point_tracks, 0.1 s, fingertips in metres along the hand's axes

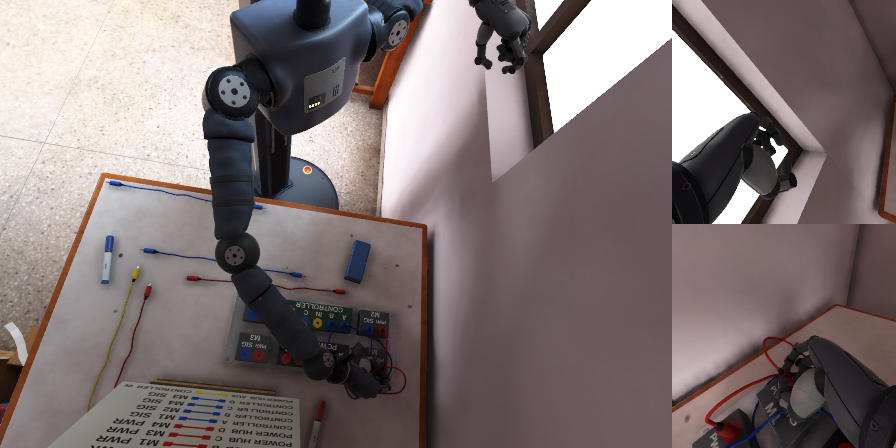R 123 383 944, 52 -7 85, 50 84 -23, 1, tips 18 36 106, 20 58 108, 6 46 63, -10 44 55, -22 42 51. L 327 -309 722, 17 69 71, -62 -49 62, 12, tips 17 -28 106, 17 -66 108, 6 -43 74, -10 -40 66, -21 -39 60. Base. Camera 1044, 16 -35 -92
0: (360.4, 388.0, 0.842)
1: (379.0, 363.2, 0.946)
2: (383.1, 370.5, 0.942)
3 thumb: (0.018, 0.036, 0.106)
4 index: (0.020, 0.058, 0.108)
5 middle: (0.006, 0.046, 0.063)
6 ring: (-0.010, 0.044, 0.055)
7 little: (-0.022, 0.042, 0.051)
10: (505.6, 5.5, 0.637)
11: (488.8, 69.8, 0.732)
12: (502.9, 73.2, 0.712)
13 thumb: (0.017, -0.028, 0.106)
14 index: (0.017, -0.066, 0.108)
15 middle: (0.006, -0.043, 0.074)
16 ring: (-0.010, -0.040, 0.066)
17 little: (-0.021, -0.039, 0.060)
base: (0.000, 0.000, 0.000)

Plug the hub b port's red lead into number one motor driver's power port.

0: (361.4, 387.0, 0.843)
1: (380.2, 362.4, 0.947)
2: (384.1, 369.4, 0.942)
3 thumb: (0.020, 0.054, 0.096)
4 index: (0.022, 0.041, 0.097)
5 middle: (0.006, 0.045, 0.062)
10: (505.4, 5.8, 0.637)
11: (488.7, 70.0, 0.732)
12: (502.8, 73.5, 0.712)
16 ring: (-0.010, -0.040, 0.067)
